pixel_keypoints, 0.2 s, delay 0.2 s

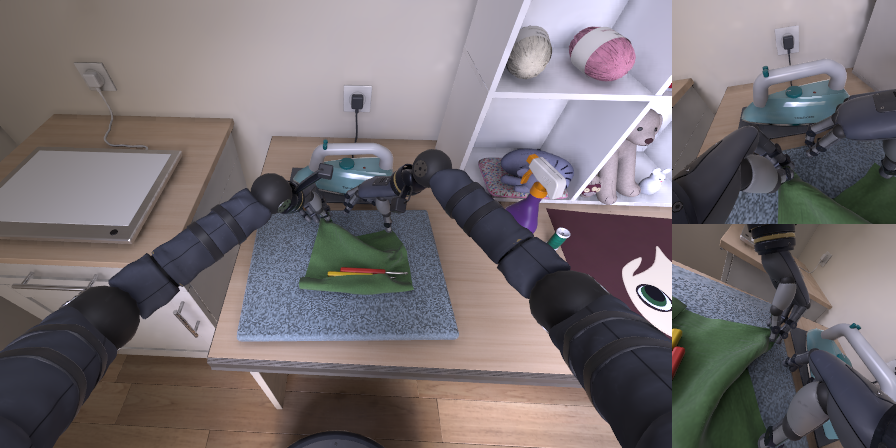R 78 -14 782, -5 65 76, -85 -43 31, 96, tips 15 -10 123, 24 104 125, 6 104 125, -10 40 66, -22 39 60. L -24 -22 771, 48 57 67, 14 70 -70, 0, tips 15 -42 125, 21 -51 126, 5 -49 126, -13 -47 122, -28 -49 109. Base. Head 0 50. Camera 1378, 0 -64 -77

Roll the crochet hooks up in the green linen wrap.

R536439509550507510511479506t500500500i500500500m500500500r500500499l501500500 L462436500t502479492i498514494m500507497l500500500 B500500500 E500499
